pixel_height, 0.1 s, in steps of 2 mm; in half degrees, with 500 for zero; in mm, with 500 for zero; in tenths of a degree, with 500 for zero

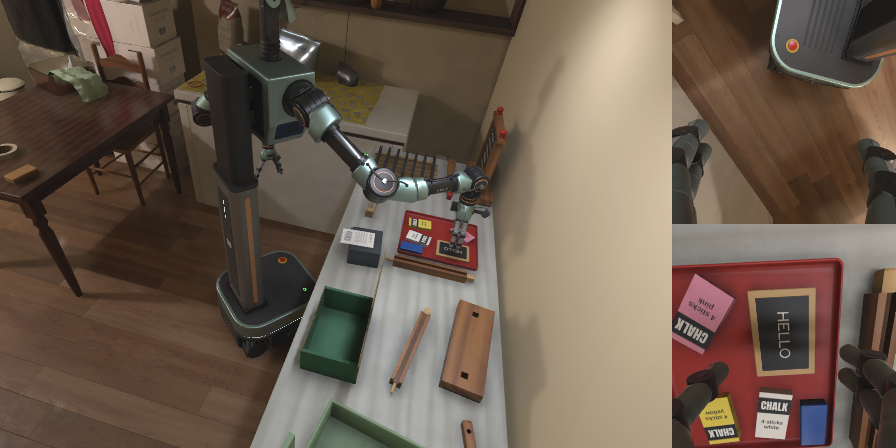R 502 924 1059, -1 100 -2, -25 -3 -97, 99, tips 0 -59 146, 12 57 147, -12 57 147. L -257 1152 1701, -2 99 -14, -71 -11 -70, 126, tips 0 75 145, 12 -74 147, -12 -74 147. Base. Camera 1831, 5 65 76, 100 -8 0

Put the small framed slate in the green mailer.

R452240437500500500501t500501500i500500500m500500500
